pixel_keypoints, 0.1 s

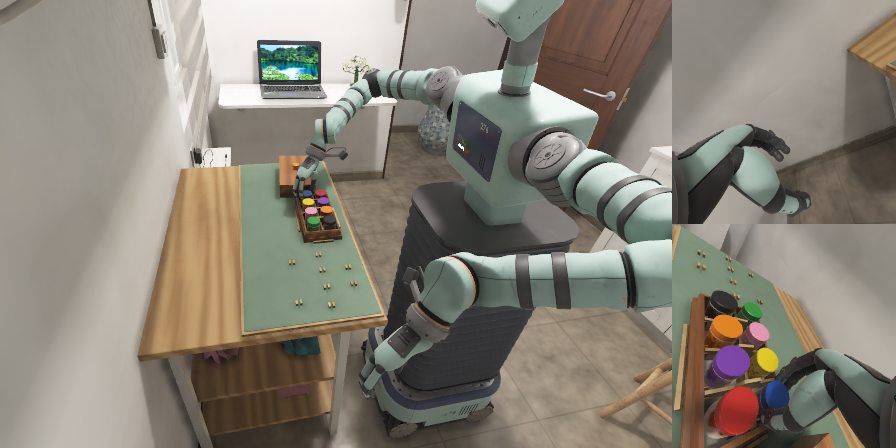R -95 -97 1166, -6 80 59, -65 42 -64, 33, tips 13 14 105, 20 60 106, 5 60 105. L 77 248 592, -6 79 61, 79 -33 51, 50, tips 12 -8 104, 20 -70 105, 5 -70 105. Base. Camera 695, 6 -80 -60

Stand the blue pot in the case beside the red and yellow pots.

R470400498476446501462457496t500499500i500503500m500503500 L558659500563709502529747498t500500500i500500500m500499500 B500500500
